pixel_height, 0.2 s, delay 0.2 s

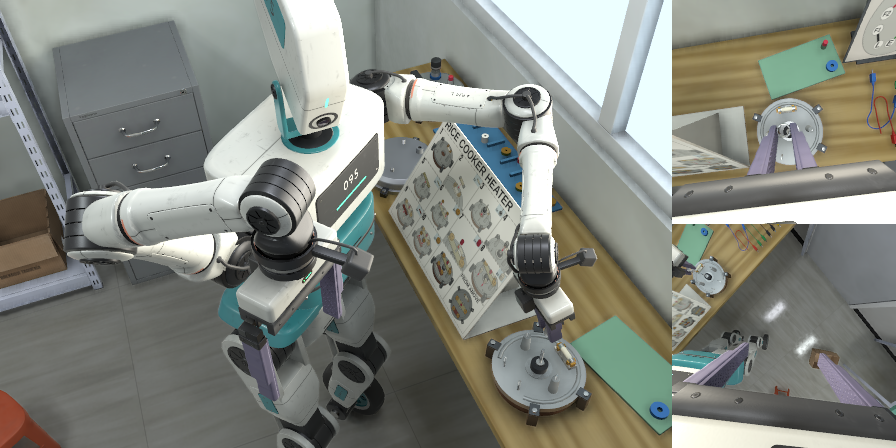R -87 749 507, 0 100 0, -54 0 -84, 128. L 336 1143 795, 26 96 10, 34 1 -94, 23. Base. Camera 1299, -4 72 69, 100 6 0

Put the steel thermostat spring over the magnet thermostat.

R301345550 L543341131499500500497
